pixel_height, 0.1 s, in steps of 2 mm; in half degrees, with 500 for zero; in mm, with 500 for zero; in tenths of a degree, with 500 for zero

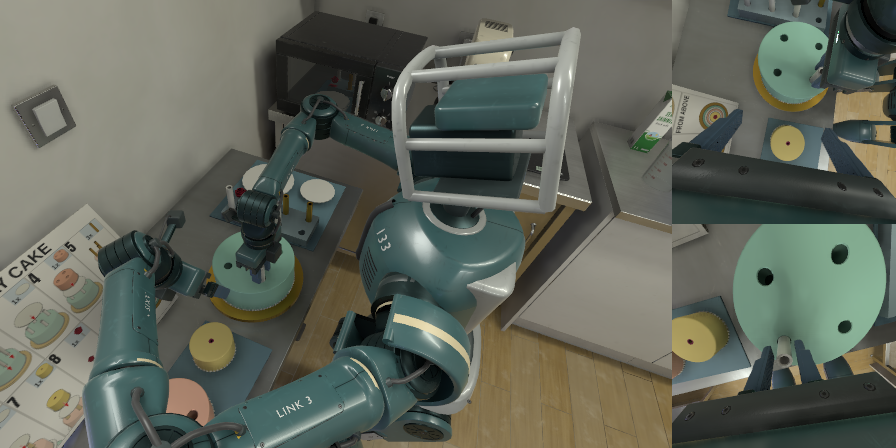R -101 699 488, -1 100 1, 39 -1 92, 30. L -207 610 396, 17 89 43, 92 1 -38, 110. Base. Camera 1642, 8 73 68, 99 -10 0

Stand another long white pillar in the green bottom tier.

R260267479500500500504 B500500500
